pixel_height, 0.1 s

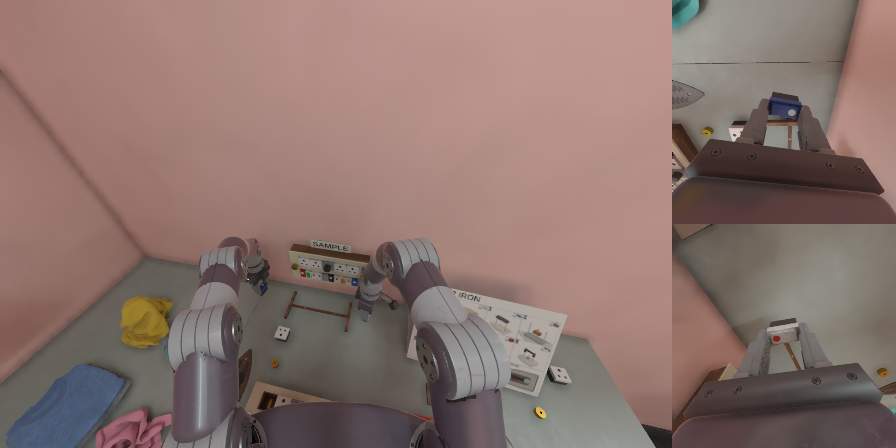R 116 784 439, 1 100 1, -42 1 -91, 42. L -304 782 548, 0 100 0, 40 0 92, 42. Base. Camera 914, 0 64 77, 100 0 0

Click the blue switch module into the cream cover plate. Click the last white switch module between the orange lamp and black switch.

R362309134500498501490 L261285131500500500490 B500500500
